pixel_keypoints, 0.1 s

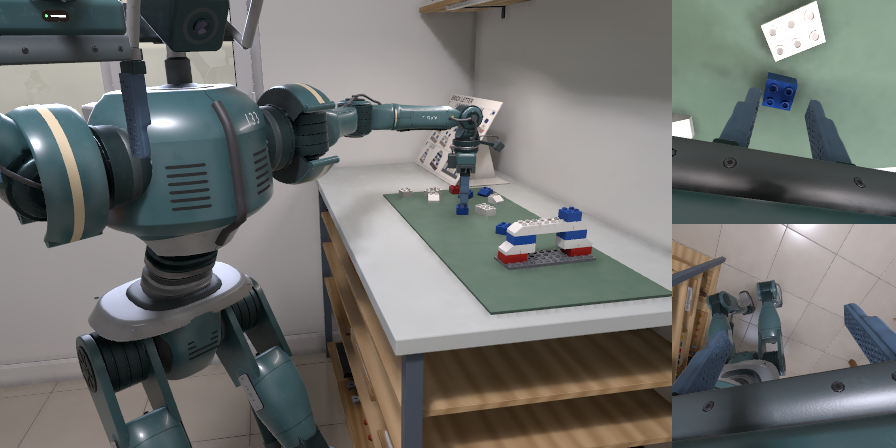R -222 -58 438, 4 95 31, -70 25 -68, 110. L 340 -74 1390, 3 95 30, -19 30 -94, 45. Base. Camera 1266, -4 -95 -31

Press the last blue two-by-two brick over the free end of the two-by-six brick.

R206165500 L627392504625464504624455504 B500500500
